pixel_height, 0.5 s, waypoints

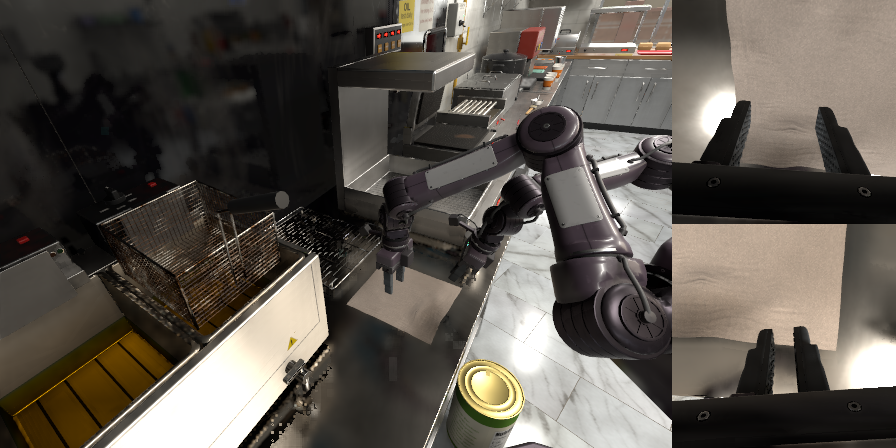R 282 623 656, -35 92 17, 47 2 88, 15. L 116 627 638, 1 100 -8, 61 6 79, 51. Camera 720, -4 55 83, 100 7 0

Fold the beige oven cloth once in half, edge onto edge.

R453272115505512513565 L376258104524495521530
